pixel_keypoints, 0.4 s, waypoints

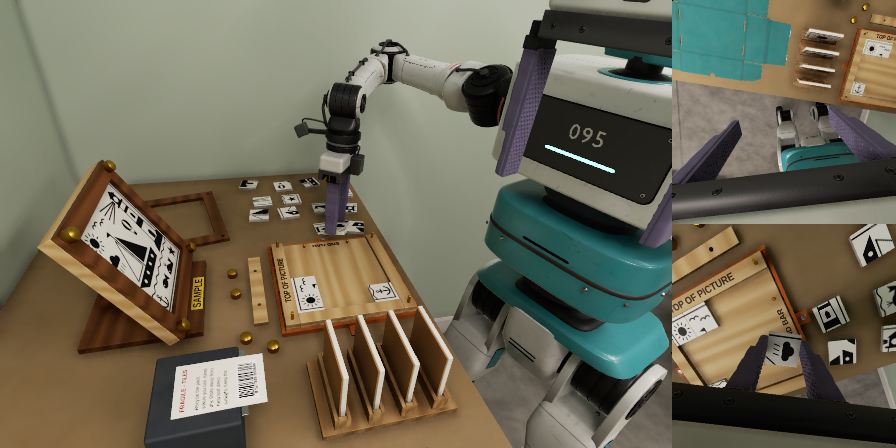R -2 -3 861, -8 88 47, 33 -42 85, 47. L 212 -29 353, -5 84 53, -52 -48 71, 128. Base. Camera 1391, 5 -84 -53

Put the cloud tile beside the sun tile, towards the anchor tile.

R506470353502572340499551346 L795233500 B500500500
